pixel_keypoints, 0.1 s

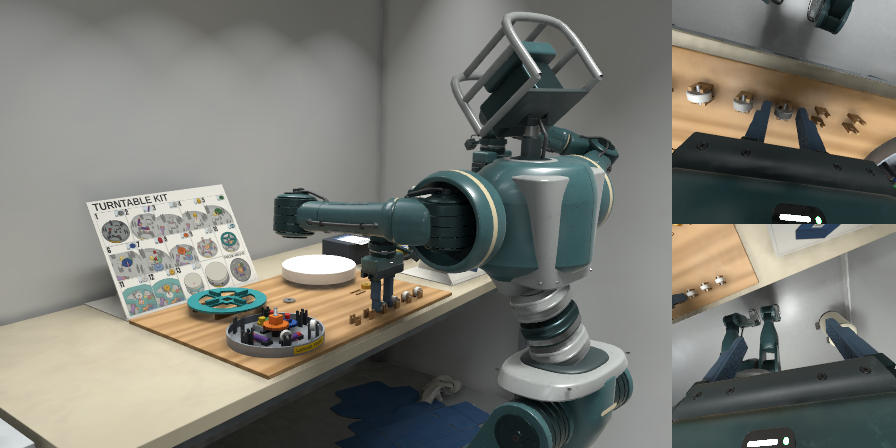R 398 -67 1674, 0 98 19, 73 -13 67, 110. L 110 191 1555, -1 98 20, -64 15 -75, 35. Base. Camera 531, 1 -98 -20

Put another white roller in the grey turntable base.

L546545500542618508547615492 B500500500
